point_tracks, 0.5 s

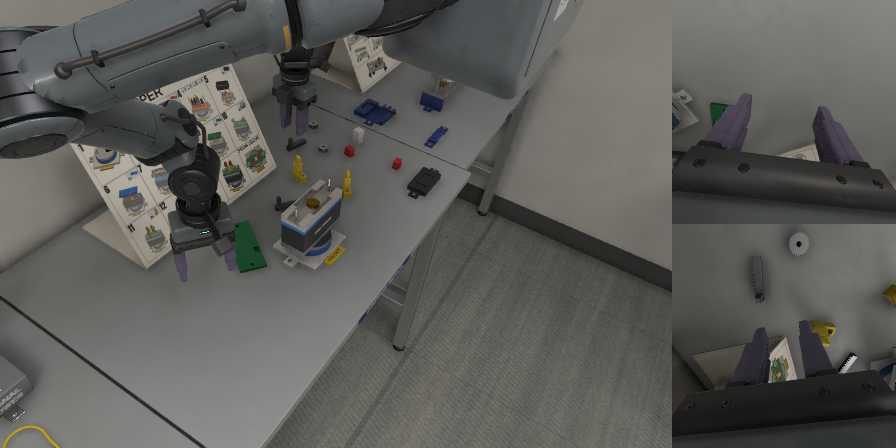R -102 -236 1324, -8 72 69, 81 45 -38, 35. L -226 73 960, -8 72 69, -92 21 -32, 70. Base. Camera 858, 8 -72 -69
0: (293.9, 79.4, 1.242)
1: (283.7, 120.1, 1.335)
2: (301.5, 128.9, 1.314)
10: (199.2, 215.1, 0.877)
11: (178.9, 271.4, 0.945)
12: (230.7, 259.3, 0.974)
base: (0.000, 0.000, 0.000)

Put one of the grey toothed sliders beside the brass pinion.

0: (291.2, 85.5, 1.298)
1: (282.7, 123.1, 1.394)
2: (297.1, 133.2, 1.368)
10: (199.2, 215.1, 0.877)
11: (178.9, 271.4, 0.945)
12: (230.8, 259.4, 0.974)
